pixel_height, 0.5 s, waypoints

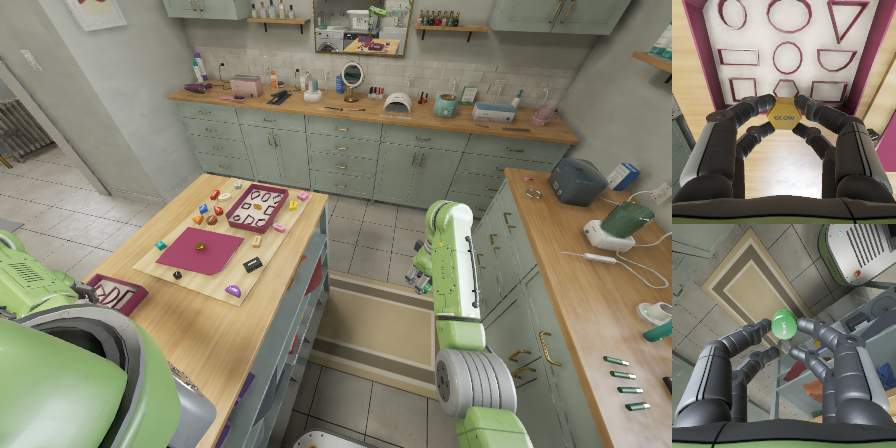R 250 635 396, 1 100 0, -79 0 -61, 25, tips 18 -20 146, 18 21 146, -18 14 145, -18 -14 145. L -674 629 300, -1 100 0, 26 0 97, 19, tips 19 18 145, 18 -17 146, -18 -17 146, -18 18 146. Base. Head 15 45. Camera 737, 0 71 70, 100 0 0

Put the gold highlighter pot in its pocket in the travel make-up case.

R421280101500500500485t500505498i500492498m500500500r500501500 L091317061500499499485t500497499i500505498m500505499r500495498
